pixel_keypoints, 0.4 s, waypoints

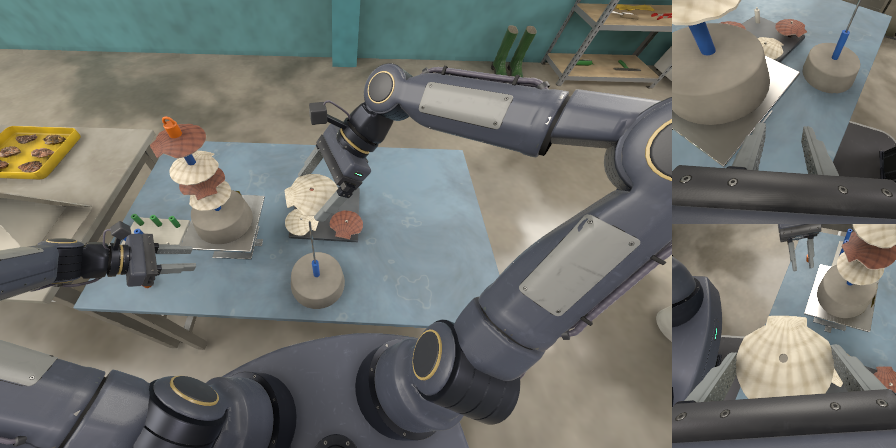R -44 -59 545, -58 61 54, -34 -78 52, 101. L -360 84 687, 71 7 70, 43 75 -51, 40. Base. Camera 771, 0 -56 -83

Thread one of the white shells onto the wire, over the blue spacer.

R509398461484508461461441457 L269519546329535559324509554 B500500500
